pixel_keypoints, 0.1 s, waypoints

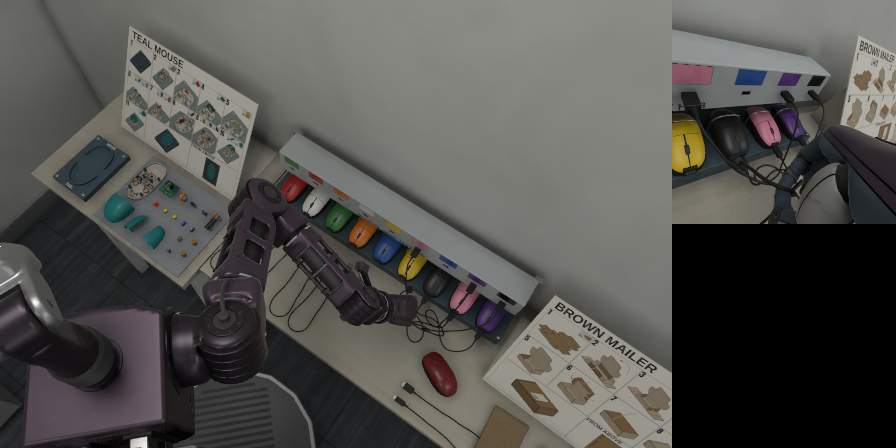R 137 179 1190, -1 20 98, 100 4 0, 0, tips 14 35 91, 16 42 92, 6 38 54, -8 36 48, -18 34 44. Base. Camera 1293, 2 -43 -90

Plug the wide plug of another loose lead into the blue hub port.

R555617511541623509552621510t501506497i501495496m500500500r500500500l500500500 B500500500
